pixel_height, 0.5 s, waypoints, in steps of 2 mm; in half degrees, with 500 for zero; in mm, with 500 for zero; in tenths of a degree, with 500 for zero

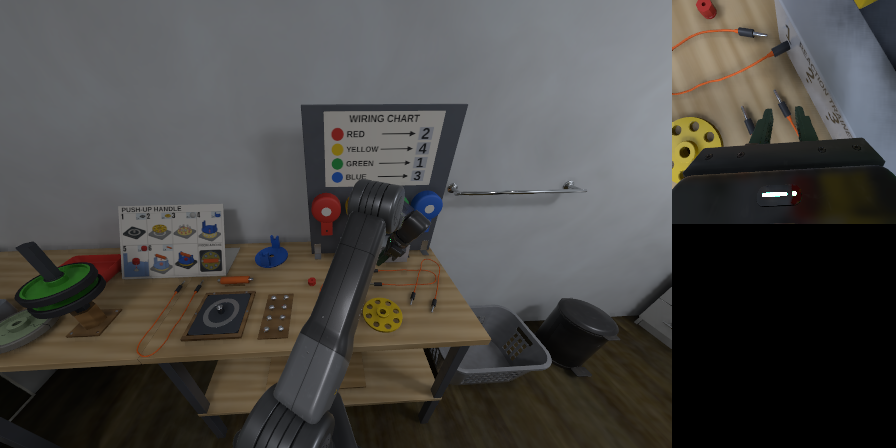R 179 610 707, -47 87 16, 33 0 94, 31. Base. Camera 1484, 0 53 85, 100 0 0

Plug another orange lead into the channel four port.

R376268409504493511500 B500500500
